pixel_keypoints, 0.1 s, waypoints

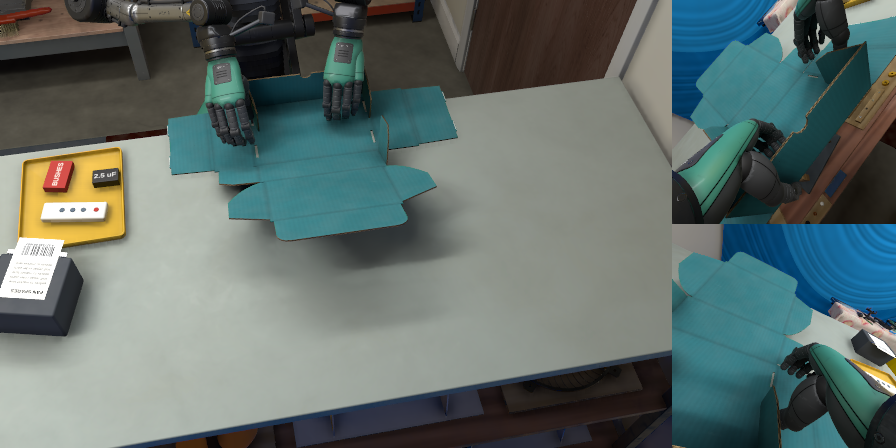R -170 -190 1399, 23 67 71, 2 72 -69, 61, tips 13 9 124, 21 84 125, 4 85 126, -12 85 122, -28 87 109. L -1 -253 1474, -1 56 83, 17 -81 56, 59, tips 15 -11 124, 21 -88 125, 4 -82 125, -12 -80 122, -28 -81 109. Base. Camera 1885, 1 -57 -82

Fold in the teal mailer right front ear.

R416276508432322512431363522t502501500i500500500m500500500r500500500l500501500 L499253503502298503496337506t500498500i500503500m500500501r500499500l500500500 B501500500
